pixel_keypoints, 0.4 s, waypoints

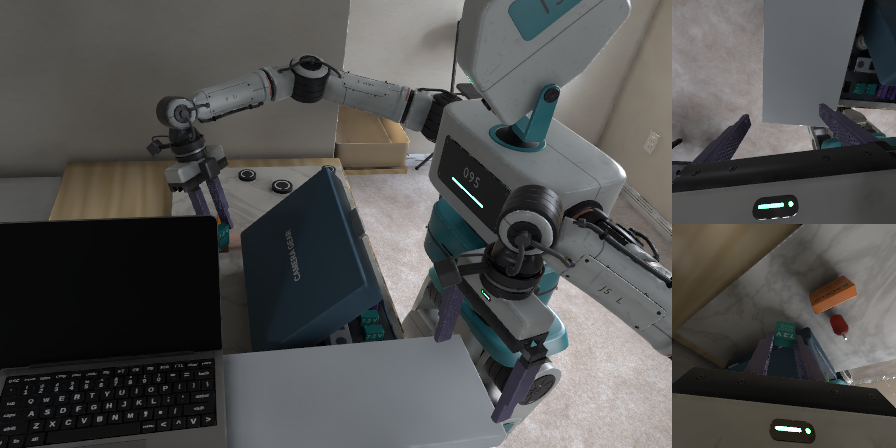R -247 10 1193, 24 87 43, 48 -49 72, 37. L 184 199 764, -10 79 61, -40 -59 70, 128. Base. Camera 1749, 10 -79 -61

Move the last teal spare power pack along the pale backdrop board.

R362382585380457595386441590 L657625500 B500500500
